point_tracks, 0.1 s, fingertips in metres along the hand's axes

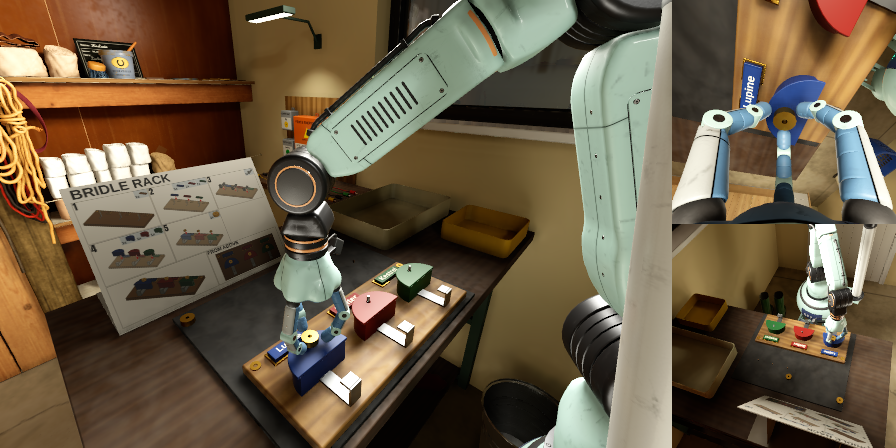R -41 173 486, 0 91 40, 55 34 -76, 34, tips 0 -25 146, 21 12 146, -22 12 147. Base. Camera 446, 0 -91 -41
0: (306.5, 267.7, 0.437)
1: (301.0, 322.9, 0.506)
2: (317.6, 344.0, 0.465)
3 thumb: (0.000, -0.025, 0.146)
4 index: (0.021, 0.012, 0.146)
5 middle: (-0.022, 0.012, 0.147)
base: (0.000, 0.000, 0.000)

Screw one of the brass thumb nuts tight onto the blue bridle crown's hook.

0: (305.8, 267.9, 0.437)
1: (294.6, 327.2, 0.497)
2: (322.9, 339.7, 0.473)
3 thumb: (0.000, -0.024, 0.147)
5 middle: (-0.022, 0.013, 0.147)
